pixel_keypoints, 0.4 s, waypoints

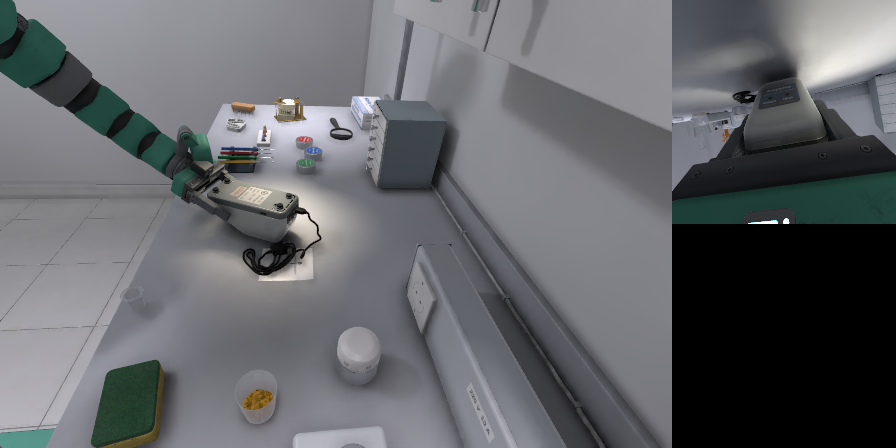R -219 -45 725, 82 56 6, 32 -55 77, 81. Camera 472, 6 -80 -60

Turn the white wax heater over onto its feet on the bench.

R354416490390455450415424448
